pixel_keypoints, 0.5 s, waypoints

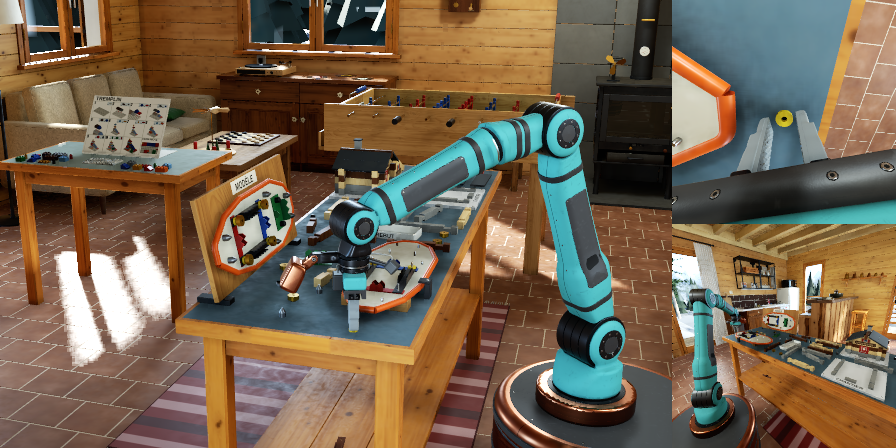R 38 212 1791, 0 96 29, 4 28 -96, 28. Base. Camera 735, 0 -96 -28

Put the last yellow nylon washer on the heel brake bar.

R517572502516643502517656502 B500500500
